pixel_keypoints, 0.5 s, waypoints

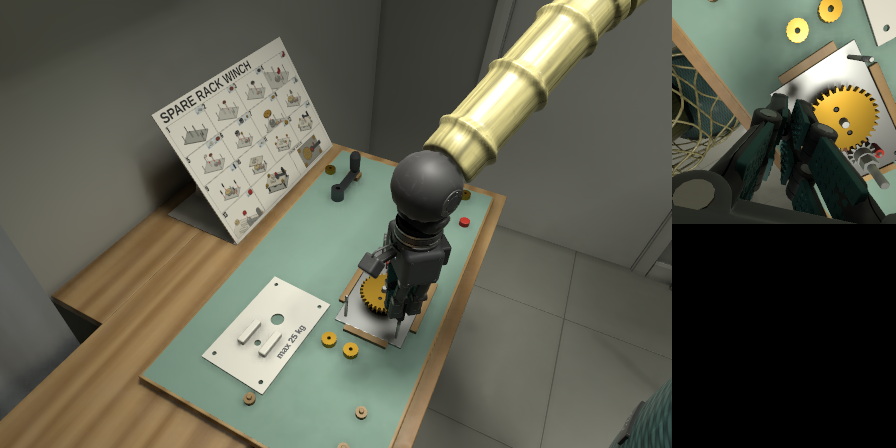R 105 123 716, -2 73 68, -22 -67 71, 7. Camera 701, 2 -72 -69

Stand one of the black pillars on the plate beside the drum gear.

R576541505567627509563611503
